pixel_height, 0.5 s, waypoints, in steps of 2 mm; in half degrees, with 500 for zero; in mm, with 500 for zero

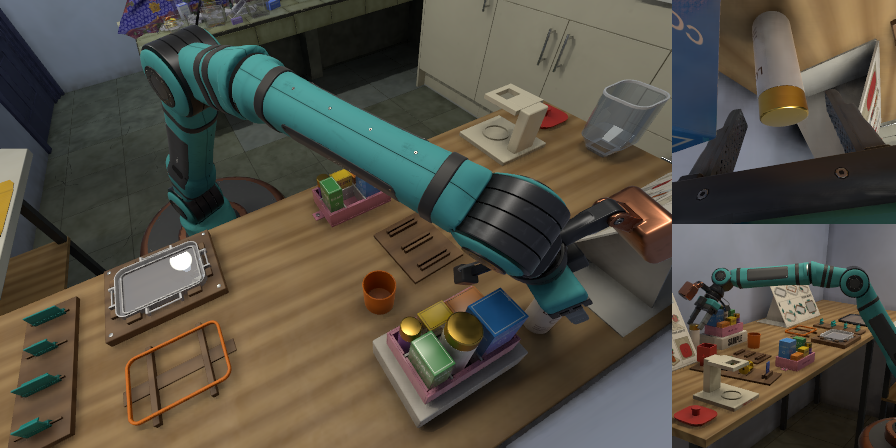R 278 449 236, 59 81 9, -15 0 99, 73. Camera 1361, -7 76 65, 100 10 0

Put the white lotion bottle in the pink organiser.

R560289454501500499460
